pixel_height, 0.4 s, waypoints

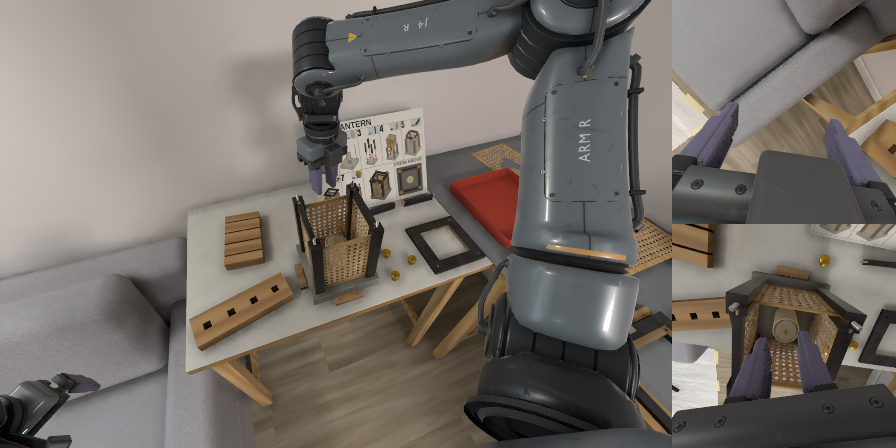R -28 397 473, 0 100 0, 77 0 64, 30. L -469 556 55, -19 96 18, 45 -7 89, 94. Base. Head -63 48. Camera 683, 0 75 66, 100 0 0

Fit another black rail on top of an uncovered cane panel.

R350162293500443500500 L059416127500500500500 B500500500
